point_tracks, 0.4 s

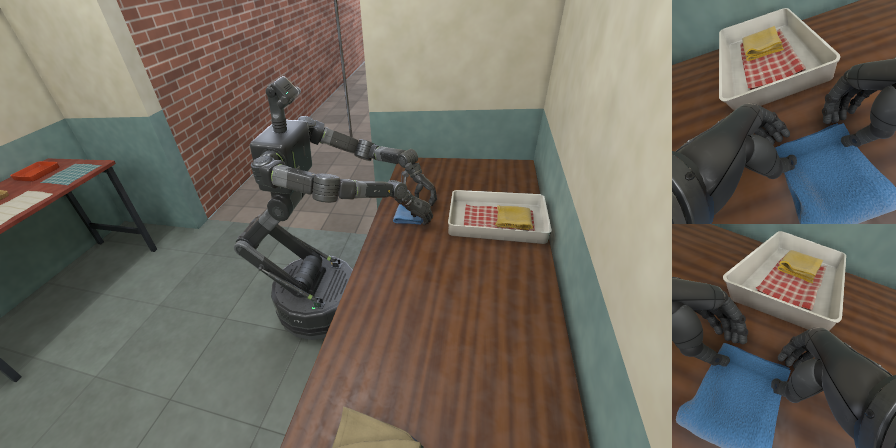R 370 -36 1600, 14 49 86, 95 18 -25, 30, tips 15 25 124, 21 69 126, 4 70 125, -13 70 122, -27 72 110. L 402 -91 1669, -11 96 27, -95 -18 24, 30, tips 14 -24 124, 21 -69 125, 4 -70 125, -13 -70 122, -27 -72 109. Base. Camera 986, -13 -80 -58
0: (420.7, 200.0, 1.497)
1: (413.2, 213.8, 1.606)
2: (424.6, 215.7, 1.594)
3: (0.015, 0.025, 0.124)
4: (0.021, 0.069, 0.126)
5: (0.004, 0.070, 0.125)
6: (-0.013, 0.070, 0.122)
7: (-0.027, 0.072, 0.110)
10: (427.0, 177.3, 1.637)
11: (416.9, 202.3, 1.675)
12: (428.0, 204.1, 1.663)
13: (0.014, -0.024, 0.124)
14: (0.021, -0.069, 0.125)
15: (0.004, -0.070, 0.125)
16: (-0.013, -0.070, 0.122)
17: (-0.027, -0.072, 0.109)
base: (0.000, 0.000, 0.000)

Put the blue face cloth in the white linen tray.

0: (421.2, 196.9, 1.487)
1: (412.0, 210.7, 1.599)
2: (426.6, 213.2, 1.583)
3: (0.015, 0.016, 0.124)
4: (0.021, 0.077, 0.126)
5: (0.004, 0.077, 0.125)
6: (-0.013, 0.077, 0.122)
7: (-0.028, 0.080, 0.110)
10: (427.5, 174.0, 1.627)
11: (415.9, 199.0, 1.667)
12: (430.0, 201.2, 1.651)
13: (0.015, -0.016, 0.124)
14: (0.021, -0.077, 0.125)
15: (0.004, -0.077, 0.126)
16: (-0.013, -0.078, 0.122)
17: (-0.027, -0.080, 0.109)
